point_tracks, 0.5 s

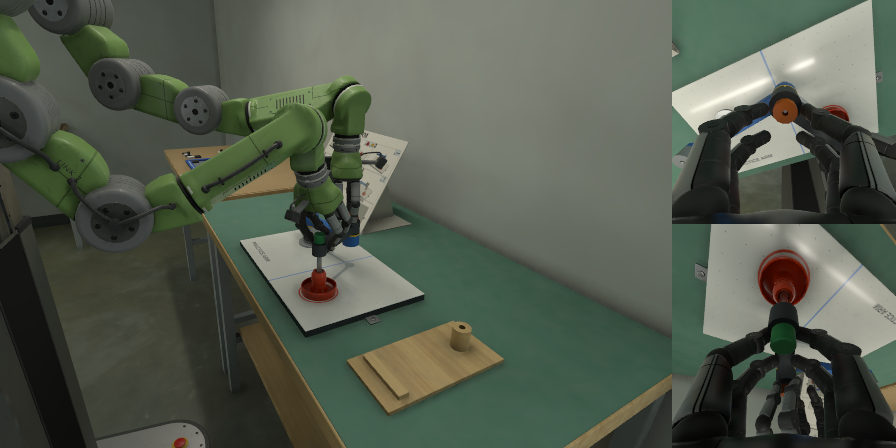R -17 27 804, 17 74 65, -86 -21 46, 19, tips 19 -17 147, 18 18 147, -18 15 146, -18 -14 146. L 19 -21 886, -2 93 38, 9 38 -92, 34, tips 18 25 147, 18 -25 147, -18 -23 146, -18 23 146. Base. Camera 461, 2 -93 -38
0: (315.2, 190.5, 0.726)
1: (334.9, 238.3, 0.795)
2: (318.8, 234.0, 0.813)
3: (0.019, -0.017, 0.147)
4: (0.018, 0.018, 0.147)
5: (-0.018, 0.015, 0.146)
6: (-0.018, -0.014, 0.146)
10: (344.9, 162.3, 0.840)
11: (344.4, 218.1, 0.861)
12: (341.9, 209.6, 0.911)
13: (0.018, 0.025, 0.147)
14: (0.018, -0.025, 0.147)
15: (-0.018, -0.023, 0.146)
16: (-0.018, 0.023, 0.146)
base: (0.000, 0.000, 0.000)

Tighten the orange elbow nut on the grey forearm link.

0: (315.1, 190.4, 0.724)
1: (332.0, 237.3, 0.797)
2: (322.1, 234.6, 0.809)
3: (0.019, 0.009, 0.135)
4: (0.017, -0.020, 0.127)
5: (-0.019, -0.023, 0.120)
6: (-0.019, 0.022, 0.123)
10: (351.2, 164.1, 0.825)
11: (360.7, 217.9, 0.864)
12: (337.6, 214.8, 0.878)
13: (0.018, 0.025, 0.146)
15: (-0.018, -0.025, 0.147)
16: (-0.018, 0.025, 0.147)
